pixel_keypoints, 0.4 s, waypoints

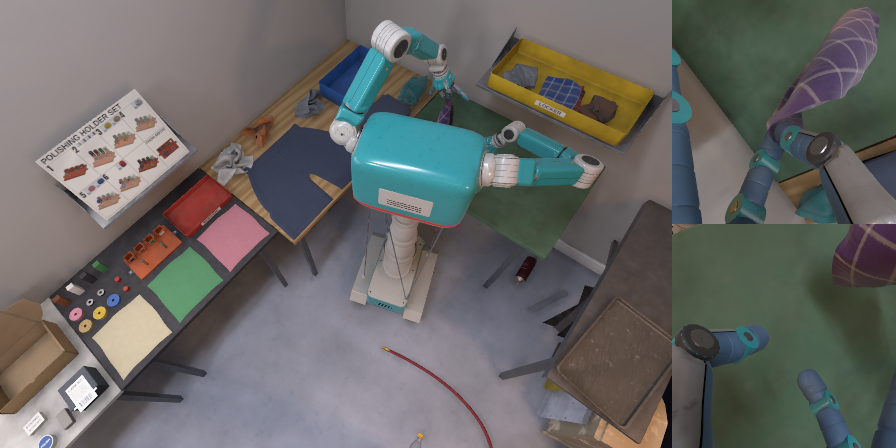R 614 -303 1634, -37 27 89, 32 -86 40, 31, tips 0 -22 123, 96 0 109, 0 22 123, -96 0 109. L 460 -520 1509, 47 44 77, -53 83 -15, 0, tips 0 1 124, 83 0 119, 0 -6 127, -85 0 117. Base. Camera 2350, -8 -45 -89

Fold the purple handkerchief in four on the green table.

R659381503636403503638393500t500500500i500500500m500500500r500500500 L605276500610311501613306500t500483489i501500500m500527483r500500500 B500500500
